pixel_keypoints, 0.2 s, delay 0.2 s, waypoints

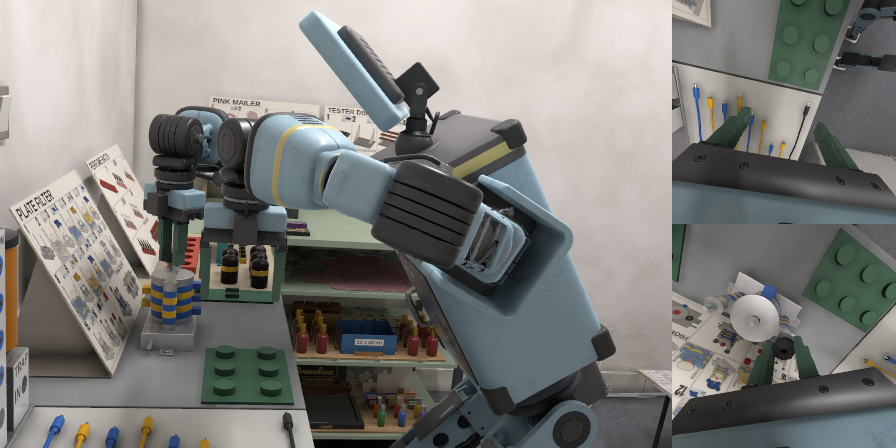R -285 55 1184, -9 98 20, 76 20 -61, 27. L -135 94 966, -9 98 20, 99 6 15, 88. Base. Camera 484, 9 -98 -20

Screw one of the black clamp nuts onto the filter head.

R339453501330549500342558503 L410475499443600500366596500 B500500500
